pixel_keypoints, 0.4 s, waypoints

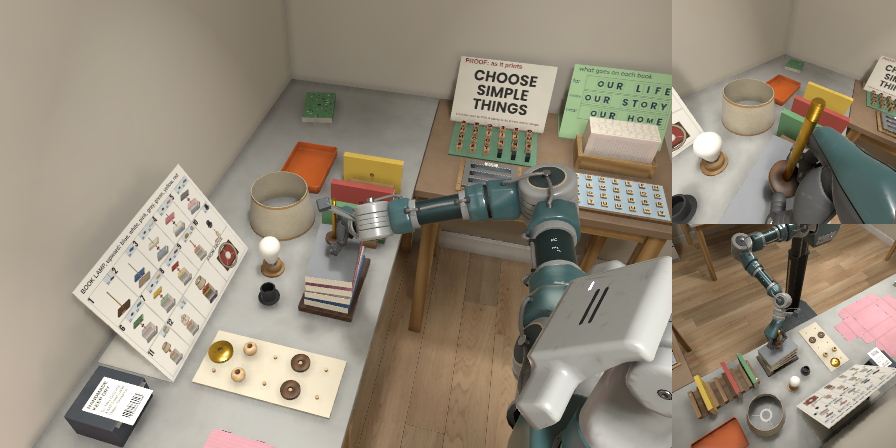R -6 40 1242, -41 63 66, 11 -69 72, 24, tips 17 20 107, 17 73 107, 6 45 64, -10 42 58, -22 41 52. Base. Camera 1054, -1 -72 -69

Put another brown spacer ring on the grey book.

R518492520496546524497533515t499503499i501496499m500500500r500500500l500500500 B500500500
